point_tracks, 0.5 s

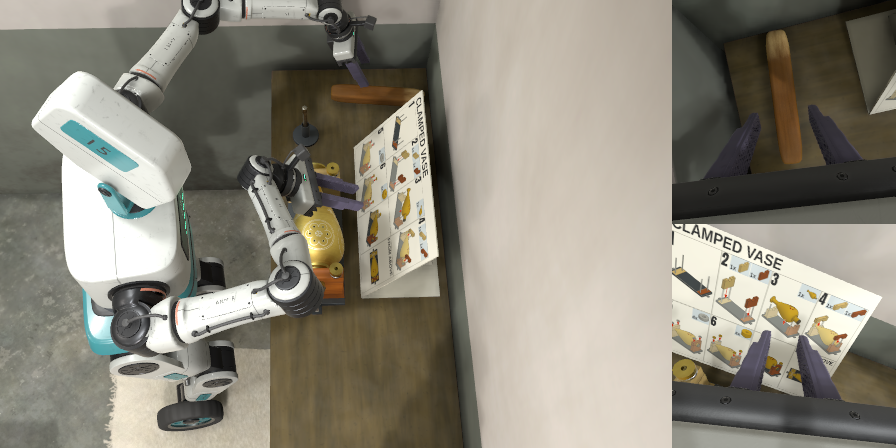R 41 -60 1688, 80 16 58, 21 83 -52, 36. L 74 -407 1992, 35 41 85, -6 91 -41, 66. Base. Camera 1769, 2 -41 -91
0: (309.6, 186.0, 1.618)
1: (350.3, 186.3, 1.702)
2: (355.9, 206.3, 1.673)
10: (347.7, 42.5, 1.890)
11: (362.1, 83.4, 1.974)
12: (363.4, 56.9, 2.010)
base: (0.000, 0.000, 0.000)

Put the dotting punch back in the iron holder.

0: (309.6, 185.9, 1.618)
1: (350.3, 186.2, 1.702)
2: (355.9, 206.3, 1.673)
10: (347.4, 38.5, 1.876)
11: (361.6, 80.0, 1.960)
12: (362.9, 53.4, 1.995)
